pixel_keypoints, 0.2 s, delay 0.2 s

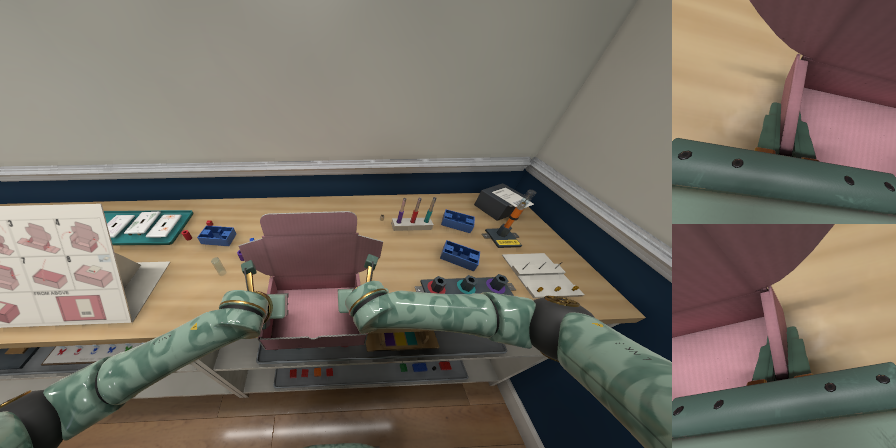R 59 191 598, -2 21 98, 100 -3 2, 9. L -166 202 586, -2 22 98, 100 -3 3, 9. Base. Head -2 43. Camera 571, 0 -73 -68

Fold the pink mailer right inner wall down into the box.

R517597541510591535517590534 L416606540435599532428600533 B500500500 E501500
